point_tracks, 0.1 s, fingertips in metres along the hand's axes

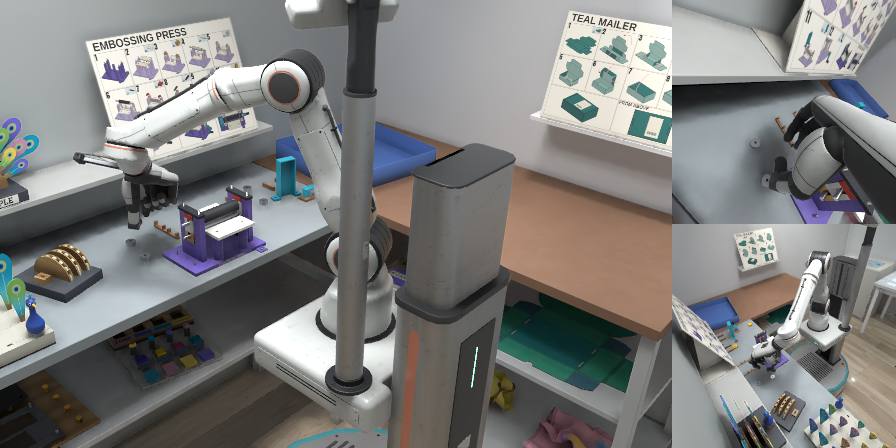R -468 -5 1744, -10 88 47, 13 -46 88, 18, tips 24 39 155, 25 94 157, 9 62 105, -14 57 94, -30 55 84. Base. Camera 889, 2 -89 -46
0: (140.9, 176.0, 1.688)
1: (139.4, 224.5, 1.727)
2: (145.2, 217.3, 1.761)
3 thumb: (0.024, 0.039, 0.155)
4 index: (0.025, 0.094, 0.157)
5 middle: (0.009, 0.062, 0.105)
6 ring: (-0.014, 0.057, 0.094)
7 little: (-0.030, 0.055, 0.084)
base: (0.000, 0.000, 0.000)

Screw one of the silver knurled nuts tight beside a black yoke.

0: (134.8, 190.4, 1.713)
1: (136.7, 238.4, 1.750)
2: (140.5, 231.1, 1.785)
3 thumb: (0.024, 0.038, 0.155)
5 middle: (0.008, 0.062, 0.105)
